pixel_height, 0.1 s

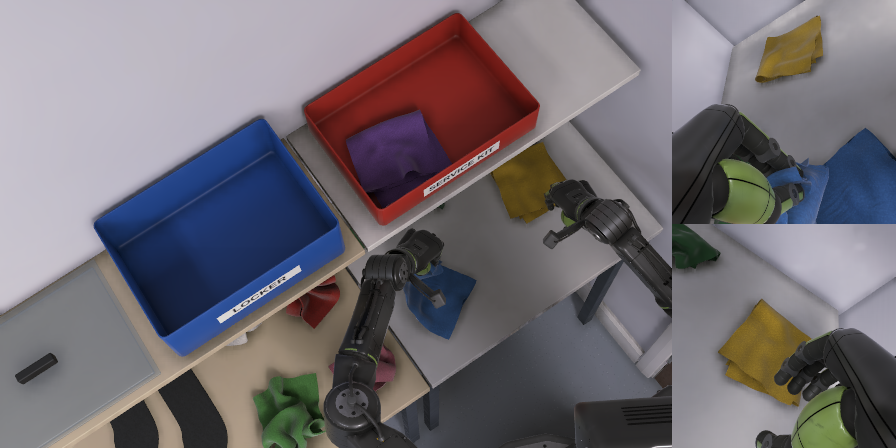R 281 1815 724, 0 100 0, -38 0 92, 43, tips 15 18 124, 21 76 126, 4 75 126, -12 76 121, -28 78 109. L 10 1825 632, 1 100 2, -60 2 -80, 0, tips 16 -38 125, 22 -53 126, 4 -50 126, -13 -47 121, -28 -49 110. Base. Camera 1932, -9 92 37, 100 10 0

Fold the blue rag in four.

R560216117500500500501t500500500i500501500m500499500r500500500 L418260097501493500500t503470485i497520491m501509495r500500500l500500500 B500500500
